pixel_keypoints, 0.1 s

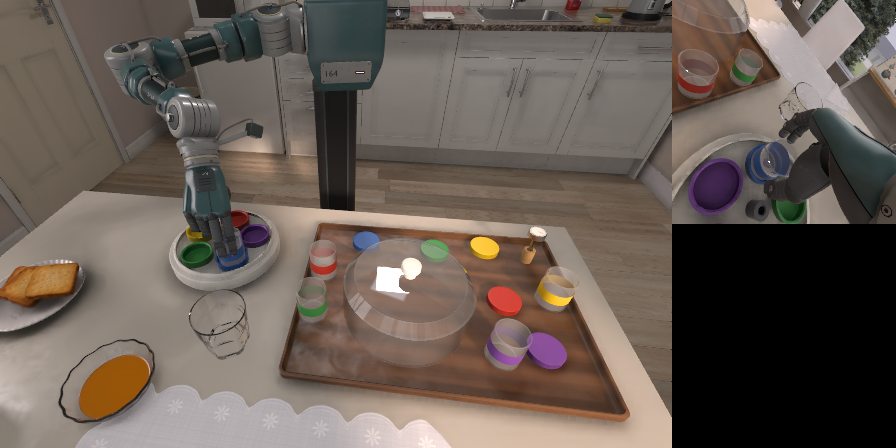R -208 26 665, 0 78 63, 28 61 -74, 61, tips 15 9 125, 24 85 125, 6 85 126, -10 40 59, -22 42 54. Base. Camera 529, -2 -77 -63

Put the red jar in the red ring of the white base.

R377437498390496501392539495t500500500i500500500m500500500r499500503l501498505
